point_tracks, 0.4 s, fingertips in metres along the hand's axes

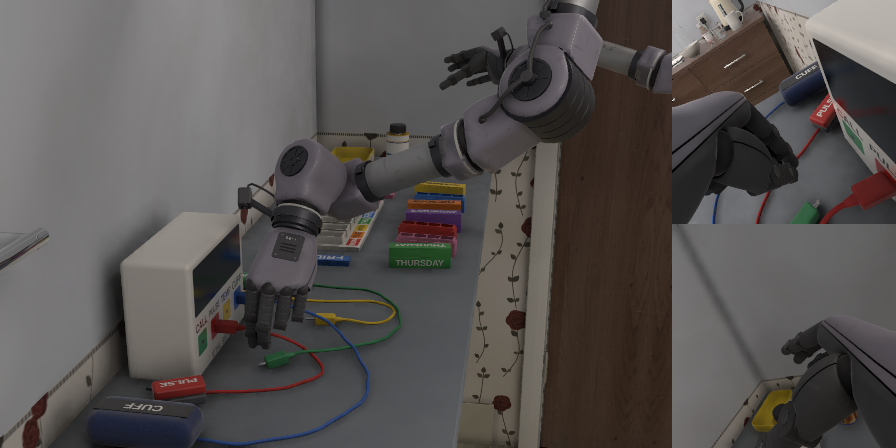R 233 -310 1878, -85 31 42, 22 -51 83, 96, tips 15 -12 123, 26 105 124, 5 106 125, -16 106 122, -40 102 103. L -96 141 1145, -14 95 28, 18 -25 95, 0, tips 15 -42 125, 21 -53 126, 5 -51 125, -11 -40 66, -27 -37 60. Base. Camera 541, -1 -95 -31
0: (501.6, 50.4, 1.828)
1: (444.2, 83.8, 1.830)
2: (450.8, 62.7, 1.927)
3 thumb: (0.015, -0.012, 0.123)
4 index: (0.026, 0.105, 0.124)
5 middle: (0.005, 0.106, 0.125)
6 ring: (-0.016, 0.106, 0.122)
7 little: (-0.040, 0.102, 0.103)
10: (270.7, 245.1, 1.112)
11: (261.0, 331.9, 1.155)
12: (256.9, 337.8, 1.136)
13 thumb: (0.015, -0.042, 0.125)
14 index: (0.021, -0.053, 0.126)
15 middle: (0.005, -0.051, 0.125)
16 ring: (-0.011, -0.040, 0.066)
17 little: (-0.027, -0.037, 0.060)
base: (0.000, 0.000, 0.000)

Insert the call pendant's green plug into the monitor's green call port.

10: (292.5, 242.7, 1.128)
11: (275.1, 324.7, 1.180)
12: (273.6, 338.9, 1.133)
13 thumb: (0.015, -0.025, 0.124)
14 index: (0.022, -0.070, 0.125)
15 middle: (0.005, -0.069, 0.125)
16 ring: (-0.012, -0.040, 0.067)
